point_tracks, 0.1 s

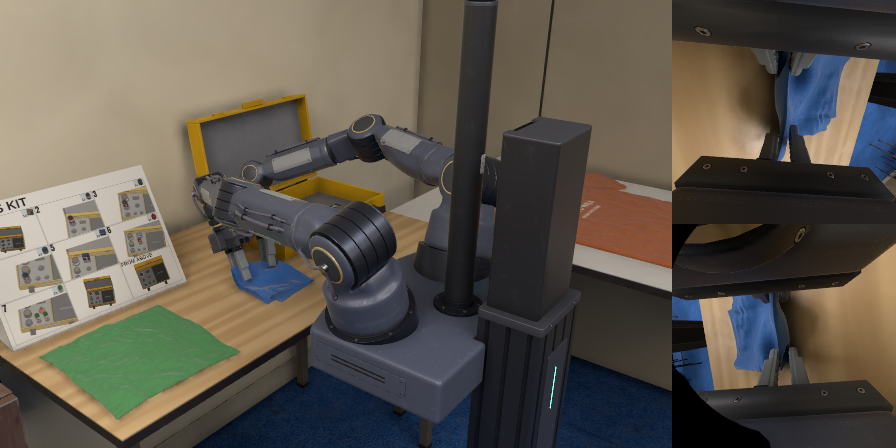R -167 96 1734, 15 98 -14, -64 20 74, 14. L -221 124 1670, 34 94 4, 64 -20 -74, 14. Base. Camera 778, 0 -92 -38
0: (261.2, 214.4, 1.751)
1: (271.7, 260.5, 1.721)
2: (263.8, 262.7, 1.746)
10: (225.3, 227.7, 1.665)
11: (246.4, 273.9, 1.657)
12: (238.7, 276.0, 1.682)
base: (0.000, 0.000, 0.000)

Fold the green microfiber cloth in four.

0: (259.6, 213.4, 1.752)
1: (270.4, 259.4, 1.723)
2: (261.9, 261.7, 1.750)
10: (223.6, 226.9, 1.668)
11: (245.0, 272.9, 1.659)
12: (236.6, 275.1, 1.687)
